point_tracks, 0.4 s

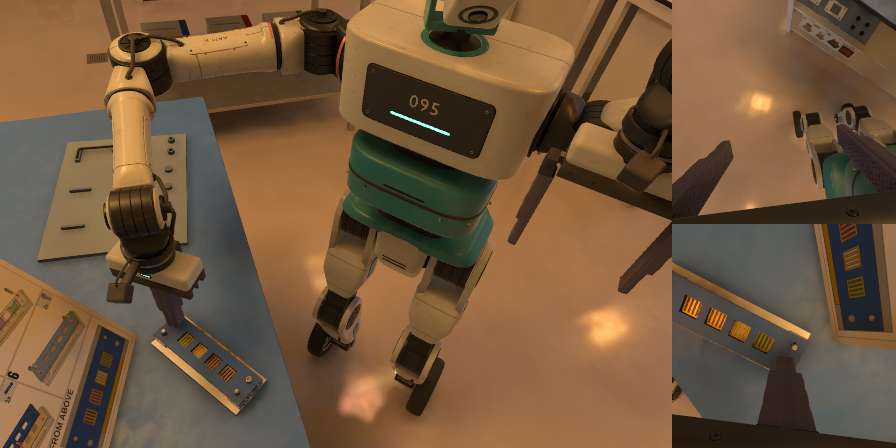R -274 159 773, -7 68 73, -95 -26 15, 0. L 297 40 575, -7 67 74, -86 -42 29, 128. Base. Camera 745, 7 -67 -74
0: (158.7, 274.6, 0.685)
1: (179.3, 318.0, 0.771)
2: (168.7, 314.6, 0.774)
10: (620.2, 185.6, 0.487)
11: (512.4, 230.1, 0.597)
12: (630.7, 281.5, 0.553)
base: (0.000, 0.000, 0.000)

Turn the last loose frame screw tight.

0: (158.3, 274.6, 0.685)
1: (179.7, 316.6, 0.774)
2: (167.9, 315.9, 0.773)
10: (620.2, 185.5, 0.486)
11: (512.4, 230.1, 0.597)
12: (630.7, 281.5, 0.553)
